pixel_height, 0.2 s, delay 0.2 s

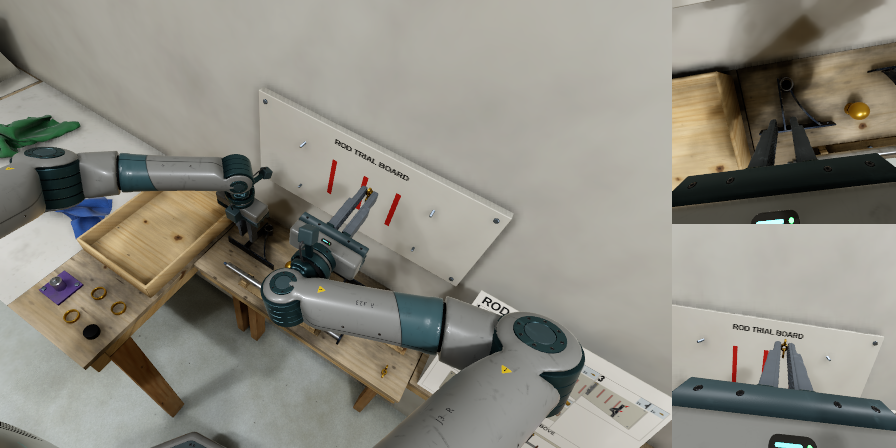R 133 533 481, 52 0 85, 85 0 -52, 12. L -126 889 621, 5 100 8, 85 0 -53, 24. Base. Camera 951, 11 79 60, 99 -14 0

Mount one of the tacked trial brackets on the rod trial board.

R366196417500500500495 L248237038 B500500500
